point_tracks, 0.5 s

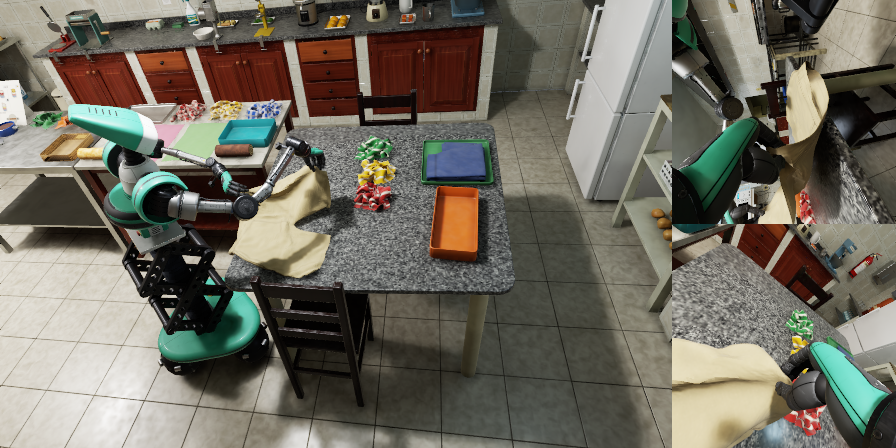R -98 -246 1950, 19 74 64, 38 -66 65, 1, tips 16 43 122, 20 60 126, 3 59 126, -12 52 122, -27 53 109. L -429 -140 2058, 91 37 20, 8 -60 80, 0, tips 8 -53 118, 20 -50 123, 2 -63 128, -13 -50 121, -28 -52 109. Base. Camera 2109, -13 -73 -68
0: (306.9, 144.9, 1.873)
1: (312.2, 169.3, 1.943)
2: (314.1, 166.6, 1.957)
3: (0.016, 0.043, 0.122)
4: (0.020, 0.060, 0.126)
5: (0.003, 0.059, 0.126)
6: (-0.012, 0.052, 0.122)
7: (-0.027, 0.053, 0.109)
10: (219.9, 183.3, 2.034)
11: (244.7, 192.2, 2.066)
12: (243.7, 194.5, 2.050)
13: (0.008, -0.053, 0.118)
14: (0.020, -0.050, 0.123)
15: (0.002, -0.063, 0.128)
16: (-0.013, -0.050, 0.121)
17: (-0.028, -0.052, 0.109)
base: (0.000, 0.000, 0.000)

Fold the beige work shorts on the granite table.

0: (306.8, 144.7, 1.873)
1: (312.3, 169.0, 1.943)
2: (314.1, 166.4, 1.956)
3: (0.020, 0.074, 0.105)
4: (0.020, 0.035, 0.115)
5: (0.004, 0.047, 0.120)
6: (-0.012, 0.052, 0.121)
10: (219.8, 183.2, 2.034)
11: (244.7, 192.1, 2.065)
12: (243.7, 194.4, 2.049)
13: (0.019, -0.073, 0.106)
14: (0.020, -0.034, 0.115)
15: (0.004, -0.045, 0.119)
16: (-0.013, -0.050, 0.122)
17: (-0.028, -0.053, 0.109)
